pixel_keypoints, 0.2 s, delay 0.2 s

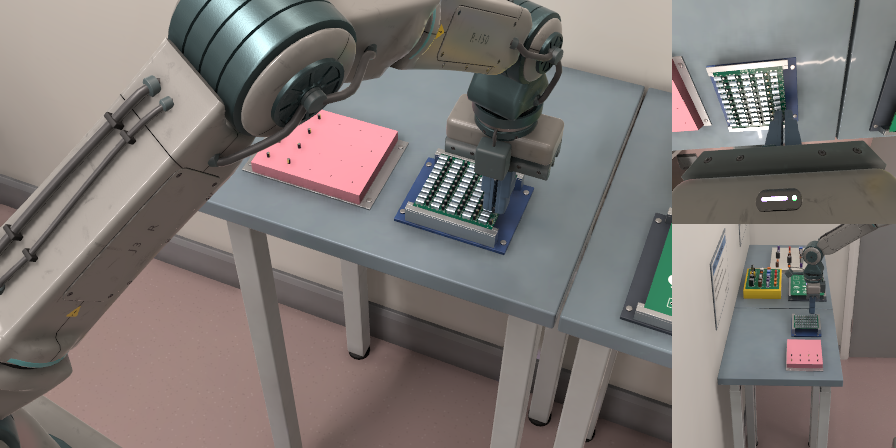R 177 -28 1068, 5 65 76, 90 29 -31, 3. Camera 1651, -5 -65 -76

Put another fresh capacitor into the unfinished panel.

R667349505651464504666471505
